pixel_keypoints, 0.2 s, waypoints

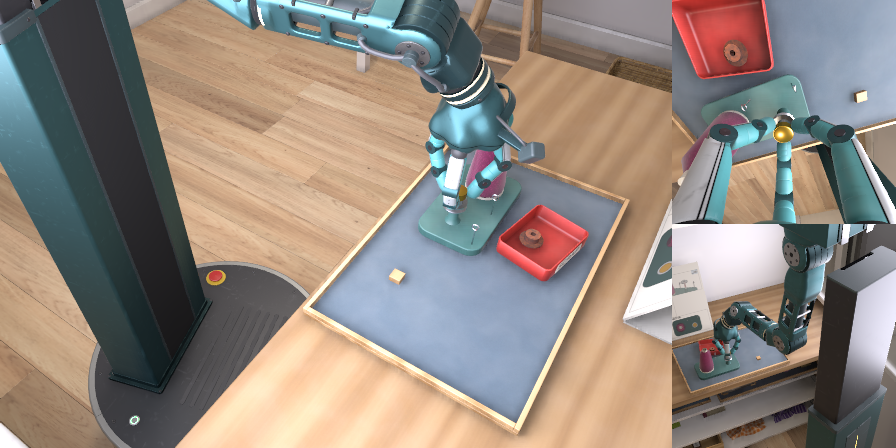R 161 -46 772, 1 70 72, -99 8 -7, 23, tips 0 -21 153, 17 10 152, -17 10 152. Base. Camera 1368, -1 -70 -72

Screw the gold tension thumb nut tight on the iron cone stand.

R634335499636439507603456492t500495500i505503500m495503500 B500500500
